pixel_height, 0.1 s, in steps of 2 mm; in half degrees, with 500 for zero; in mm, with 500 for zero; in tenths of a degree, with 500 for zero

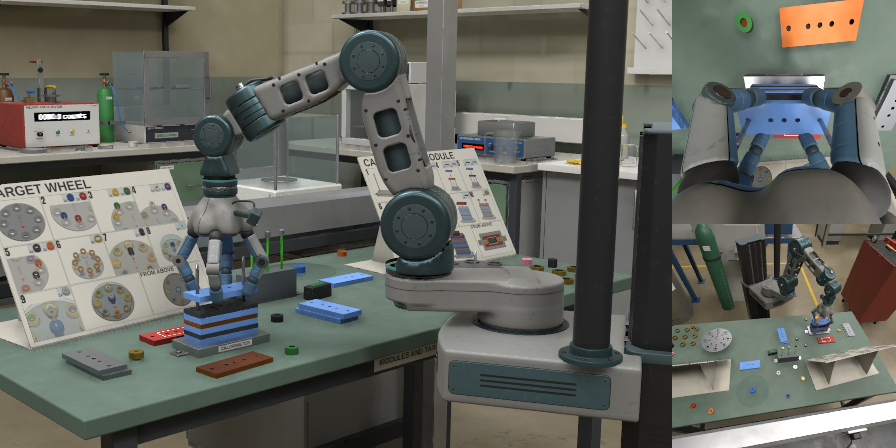R -194 380 1615, 0 100 0, -100 0 5, 70, tips 0 -44 157, 44 0 157, 0 45 157, -45 0 157. Base. Camera 1342, 0 16 99, 100 -1 0

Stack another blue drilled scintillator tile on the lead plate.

R220296472500500500485t500514497i477500492m499476492r525500492 B500500500
